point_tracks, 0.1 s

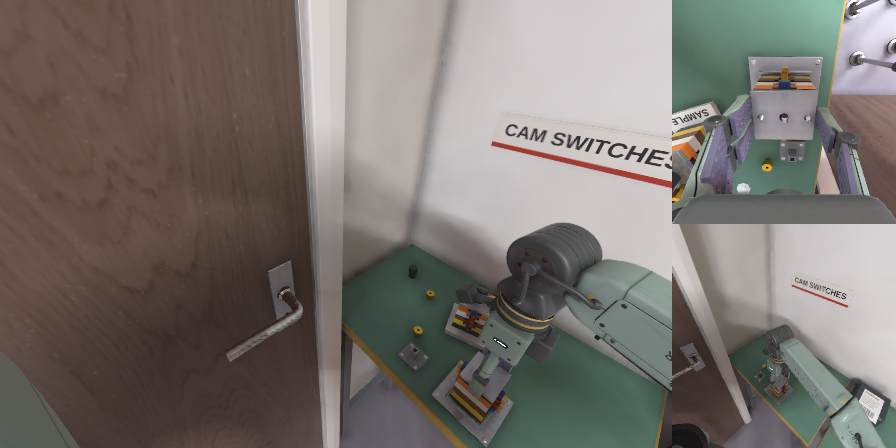R 251 243 451, 0 84 55, -77 35 -53, 64. Base. Camera 548, 0 -84 -55
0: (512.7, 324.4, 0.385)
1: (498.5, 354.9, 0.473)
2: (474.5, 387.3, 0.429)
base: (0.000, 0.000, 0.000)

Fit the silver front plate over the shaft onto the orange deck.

0: (512.6, 326.0, 0.386)
1: (497.5, 357.3, 0.472)
2: (475.6, 387.0, 0.432)
